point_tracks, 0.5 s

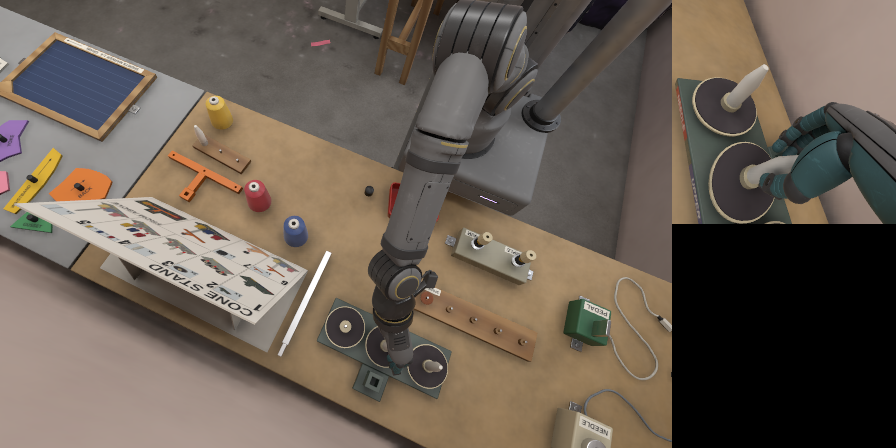R 109 236 646, -6 35 94, 19 92 -33, 24, tips 12 21 104, 18 58 105, 3 58 105. Base. Camera 761, 5 -36 -93
0: (408.1, 345.2, 0.534)
1: (388.9, 333.9, 0.653)
2: (394.5, 357.8, 0.639)
3: (0.012, 0.021, 0.104)
4: (0.018, 0.058, 0.105)
5: (0.003, 0.058, 0.105)
base: (0.000, 0.000, 0.000)

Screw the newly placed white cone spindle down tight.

0: (405.9, 343.8, 0.534)
1: (378.9, 342.9, 0.647)
2: (401.8, 346.8, 0.646)
3: (0.013, 0.021, 0.105)
5: (0.004, 0.057, 0.105)
